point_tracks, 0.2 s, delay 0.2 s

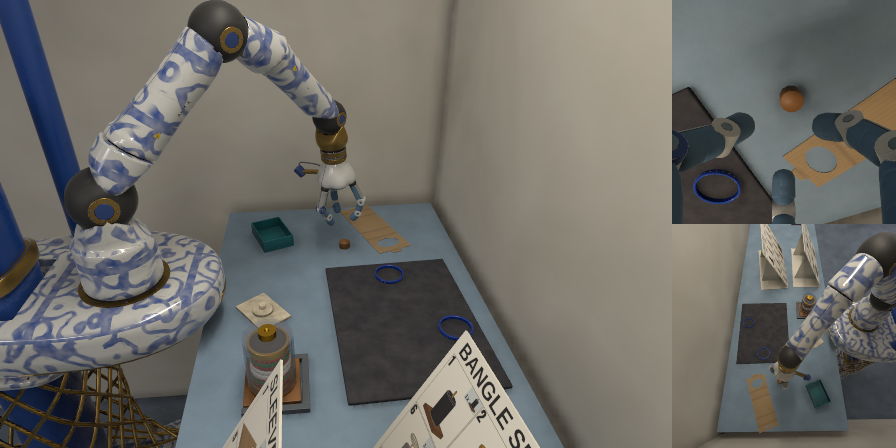R 11 -24 1183, 10 83 55, 72 -44 54, 47, tips 0 -32 147, 27 16 146, -27 16 146. Base. Camera 673, -2 -87 -50
0: (334.5, 169.7, 1.117)
1: (329.5, 219.1, 1.165)
2: (348.9, 207.4, 1.201)
3: (0.000, -0.032, 0.147)
4: (0.027, 0.016, 0.146)
5: (-0.027, 0.016, 0.146)
base: (0.000, 0.000, 0.000)

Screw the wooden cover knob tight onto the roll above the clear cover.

0: (340.6, 179.0, 1.158)
1: (332.4, 227.1, 1.198)
2: (351.0, 217.1, 1.239)
4: (0.027, 0.016, 0.147)
5: (-0.028, 0.016, 0.147)
